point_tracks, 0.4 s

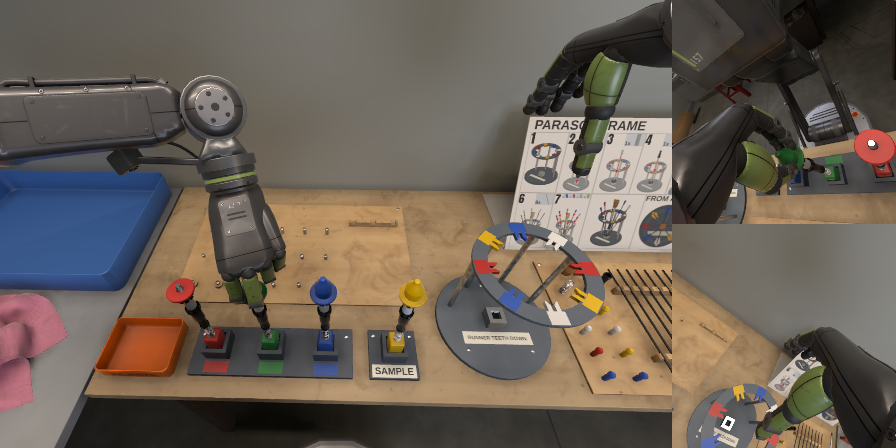R 252 -106 368, 0 66 75, 0 -75 66, 96, tips 15 -12 123, 21 106 124, 4 106 125, -13 107 122, -28 104 102. L -118 84 436, 0 66 75, -31 -71 63, 15, tips 14 -30 124, 25 -58 125, 7 -62 125, -10 -43 56, -22 -42 51. Base. Head 0 49. Camera 620, 0 -66 -75
0: (627.5, 8.4, 0.278)
1: (581.5, 162.3, 0.330)
2: (535.1, 104.5, 0.407)
3: (0.015, -0.012, 0.123)
4: (0.021, 0.106, 0.124)
5: (0.004, 0.106, 0.125)
6: (-0.013, 0.107, 0.122)
7: (-0.028, 0.104, 0.102)
10: (225.3, 226.6, 0.347)
11: (245.9, 274.3, 0.447)
12: (249.7, 296.0, 0.425)
13: (0.014, -0.030, 0.124)
14: (0.025, -0.058, 0.125)
15: (0.007, -0.062, 0.125)
16: (-0.010, -0.043, 0.056)
17: (-0.022, -0.042, 0.051)
base: (0.000, 0.000, 0.000)
head: (-0.001, 0.850)

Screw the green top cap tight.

0: (627.9, 8.6, 0.278)
1: (582.0, 162.4, 0.330)
2: (535.5, 104.6, 0.407)
10: (225.3, 225.7, 0.346)
11: (240.4, 272.4, 0.448)
12: (255.8, 296.0, 0.424)
13: (0.016, -0.024, 0.124)
14: (0.024, -0.066, 0.125)
15: (0.006, -0.068, 0.125)
16: (-0.010, -0.043, 0.057)
17: (-0.021, -0.042, 0.051)
